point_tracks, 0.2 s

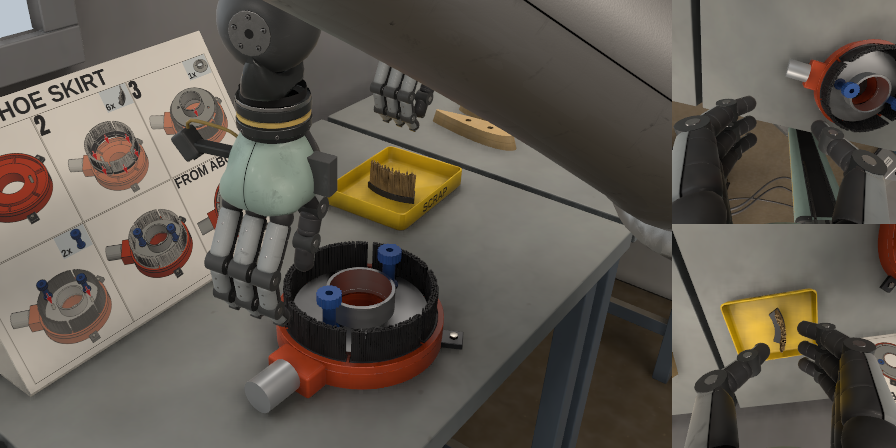R 105 -161 1098, -4 88 48, -64 35 -68, 30, tips 0 -25 145, 23 23 147, 0 23 146, -23 23 147. L -49 47 689, 0 84 54, 48 -47 74, 59, tips 0 39 145, 23 -37 146, 0 -38 147, -23 -38 146. Base. Camera 593, 0 -85 -53
0: (416.7, 25.3, 1.041)
1: (419.2, 105.5, 1.115)
2: (399.1, 114.2, 1.081)
3: (0.000, -0.025, 0.145)
4: (0.023, 0.023, 0.147)
5: (0.000, 0.023, 0.146)
6: (-0.023, 0.023, 0.147)
10: (274.9, 156.1, 0.624)
11: (303.2, 254.0, 0.718)
12: (255.4, 300.4, 0.659)
13: (0.000, 0.039, 0.145)
14: (0.023, -0.037, 0.146)
15: (0.000, -0.038, 0.147)
16: (-0.023, -0.038, 0.146)
base: (0.000, 0.000, 0.000)

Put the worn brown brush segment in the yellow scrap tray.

0: (425.7, 15.5, 1.016)
1: (430.4, 95.9, 1.095)
2: (410.0, 106.5, 1.062)
10: (274.6, 156.3, 0.624)
11: (303.3, 254.0, 0.718)
12: (254.8, 301.0, 0.659)
14: (0.023, -0.038, 0.146)
